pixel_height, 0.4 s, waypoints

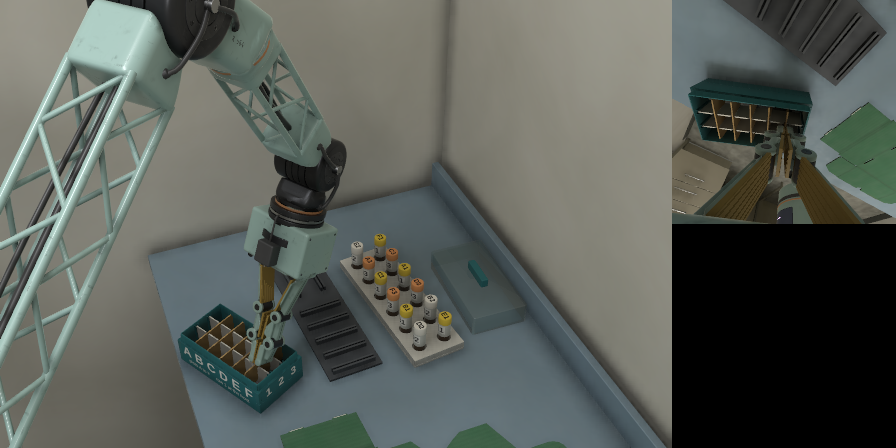R -154 1080 1002, -27 90 -33, 76 -1 -64, 1. Base. Camera 1165, -2 63 78, 100 3 0

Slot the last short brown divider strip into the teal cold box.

R262352078501500500499 B500500500
